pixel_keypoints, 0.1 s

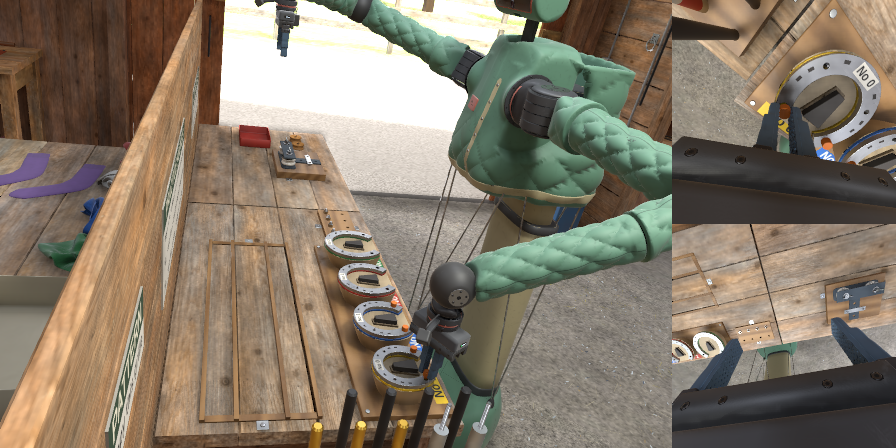R -176 -568 1737, -15 88 45, -19 -47 86, 110. L 190 299 1095, -15 88 45, -64 -43 64, 13. Base. Camera 1664, 15 -88 -44

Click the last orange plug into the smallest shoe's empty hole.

R449180500 L603652505587716501594725508 B500500500
